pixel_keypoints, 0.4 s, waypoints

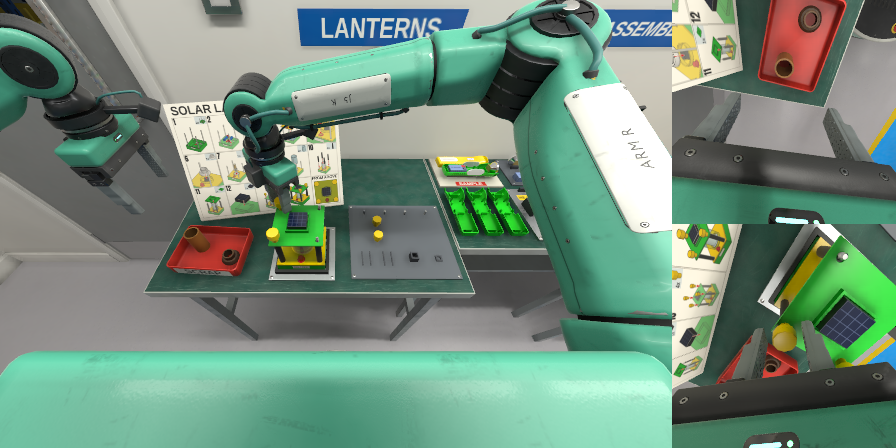R -126 -50 503, -1 62 79, 70 57 -44, 38. L -359 -68 428, 0 61 79, 1 79 -61, 90. Base. Head 0 52. Camera 513, 0 -61 -79

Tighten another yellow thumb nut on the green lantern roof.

R431397501430467469456463533 L259357500 B500500500
